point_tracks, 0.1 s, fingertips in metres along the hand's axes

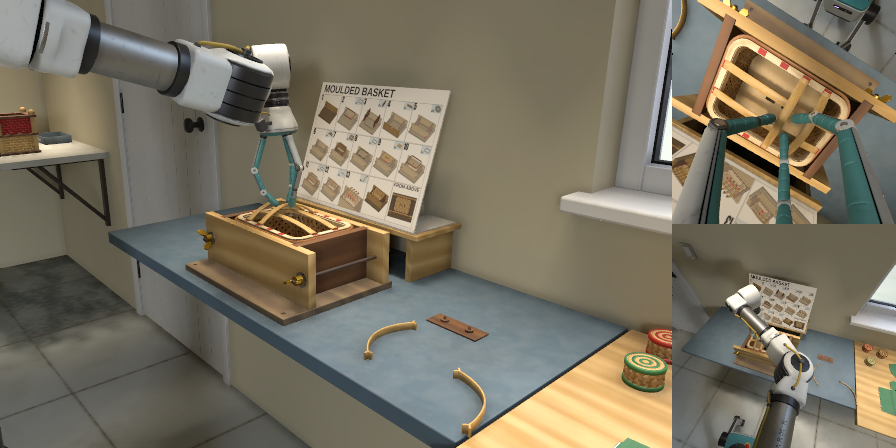R -110 -50 1284, 8 98 20, -65 -10 75, 28, tips 0 -21 200, 17 10 199, -17 10 199. Base. Camera 483, 0 -96 -28
0: (278.9, 144.7, 1.260)
1: (290.9, 200.7, 1.266)
2: (278.1, 199.1, 1.302)
3 thumb: (0.000, -0.021, 0.200)
4 index: (0.017, 0.010, 0.199)
5 middle: (-0.017, 0.010, 0.199)
base: (0.000, 0.000, 0.000)

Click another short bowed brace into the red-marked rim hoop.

0: (282.5, 139.6, 1.246)
1: (292.5, 196.6, 1.257)
2: (279.6, 193.9, 1.292)
3 thumb: (0.000, -0.020, 0.199)
4 index: (0.017, 0.010, 0.200)
5 middle: (-0.017, 0.010, 0.200)
